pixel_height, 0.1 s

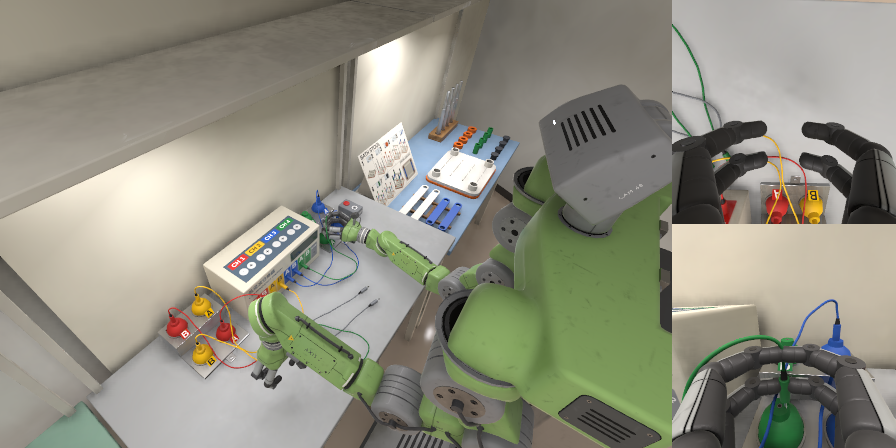R -18 878 961, -89 0 46, 46 2 89, 0, tips 18 -6 128, 18 4 128, -18 10 128, -18 -10 128. L -116 878 393, 0 100 0, -57 0 -82, 33, tips 18 25 131, 18 -25 130, -18 -25 130, -18 25 130. Base. Camera 977, 2 68 73, 100 -3 0

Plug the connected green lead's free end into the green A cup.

R322220099t500517487i500474478m500473479r500527479 L279367100500500500499t500500500i500500500m500499500r500501500
